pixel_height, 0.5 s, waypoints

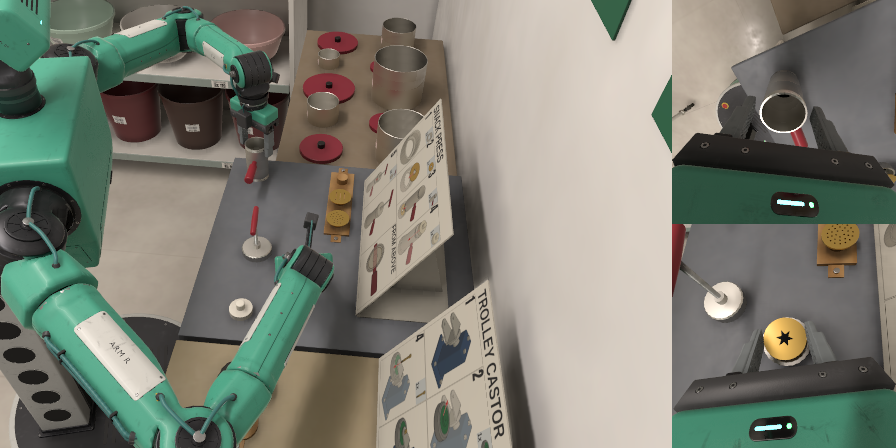R -36 940 806, -10 72 69, 99 1 13, 52. L -159 883 1136, -1 100 1, 80 1 -60, 70. Camera 979, 3 71 70, 100 -4 0

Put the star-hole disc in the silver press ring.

R299264034500500500498 L255145093500500500500
